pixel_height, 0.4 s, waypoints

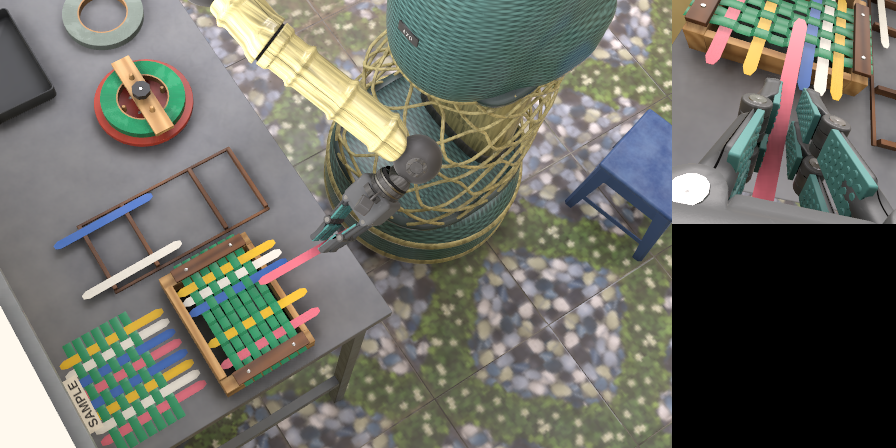R 93 1586 642, -64 65 -41, -54 0 84, 16. Base. Camera 1684, 6 92 39, 100 -7 0

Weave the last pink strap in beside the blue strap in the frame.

R338238064505500495497 B500500500
